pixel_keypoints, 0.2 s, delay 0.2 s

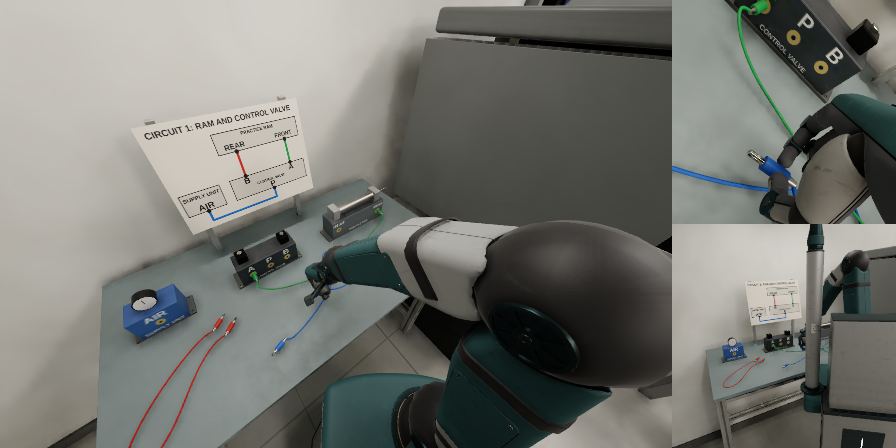R -47 204 669, 11 80 60, -58 -44 69, 2, tips 18 34 107, 19 56 108, 6 44 64. Base. Camera 658, 0 -72 -69

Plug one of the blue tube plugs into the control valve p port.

R476553492483599494481595485t500507496i501492495m500500500 B500500500
